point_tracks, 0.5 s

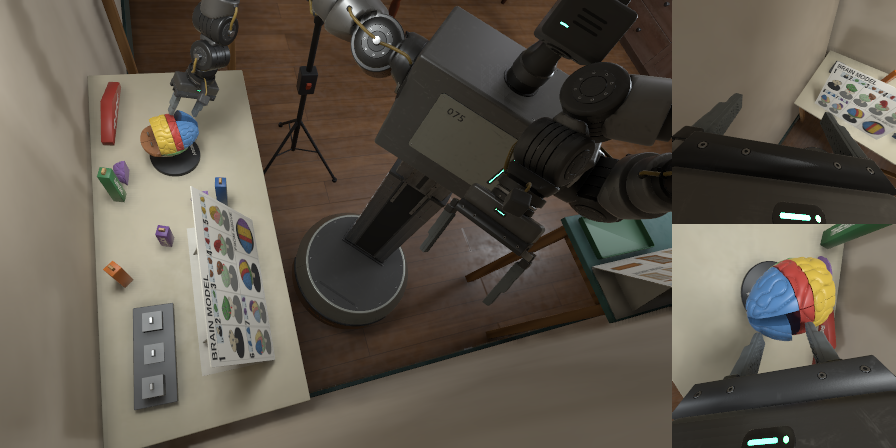R -436 -323 1125, -58 49 65, -70 11 -71, 58. L 185 69 596, -51 80 33, -66 -60 45, 110. Base. Camera 1955, 21 -38 -90
0: (197.3, 79.2, 1.047)
1: (195.5, 111.1, 1.152)
2: (169.0, 108.7, 1.097)
10: (508.9, 204.2, 0.557)
11: (424.6, 241.7, 0.625)
12: (493.2, 298.2, 0.567)
base: (0.000, 0.000, 0.000)

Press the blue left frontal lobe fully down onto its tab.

0: (194.2, 80.7, 1.043)
1: (192.6, 112.6, 1.149)
2: (165.8, 110.1, 1.093)
10: (508.8, 204.1, 0.557)
11: (424.5, 241.7, 0.625)
12: (493.1, 298.2, 0.567)
